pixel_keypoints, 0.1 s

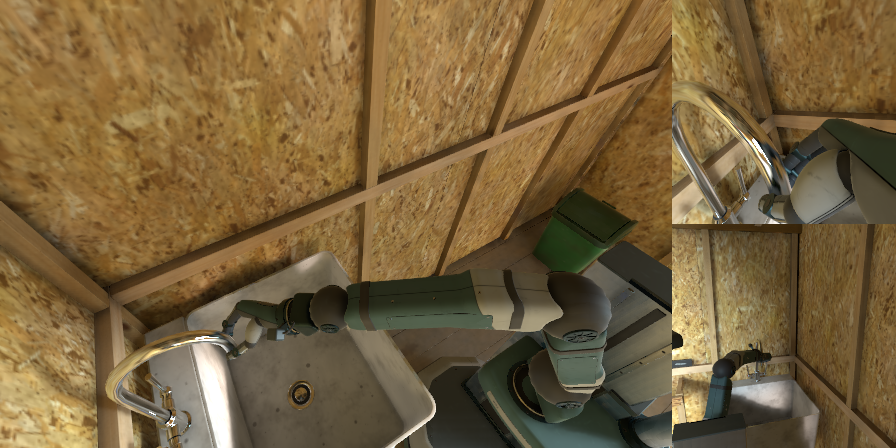R -210 238 611, -60 79 14, -62 -57 54, 14, tips 18 29 124, 21 56 125, 4 60 126. Camera 1704, -3 -67 -74

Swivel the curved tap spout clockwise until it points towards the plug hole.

R428610498398691495389668500t500498500i500502500m500502500
